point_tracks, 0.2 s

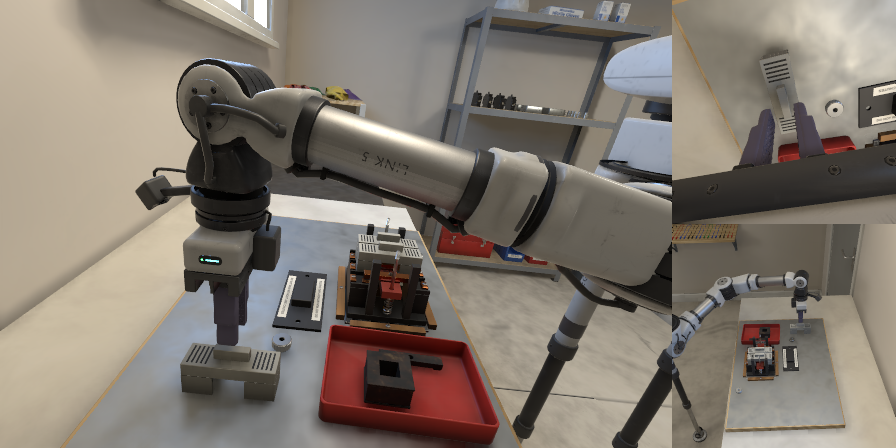R -111 106 371, -11 92 37, 3 -37 93, 22. Base. Camera 364, 10 -92 -38
0: (231.0, 218.7, 0.326)
1: (225.2, 335.4, 0.352)
2: (237.4, 310.2, 0.391)
base: (0.000, 0.000, 0.000)

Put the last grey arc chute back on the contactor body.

0: (230.0, 237.9, 0.333)
1: (224.5, 350.9, 0.359)
2: (236.6, 324.7, 0.398)
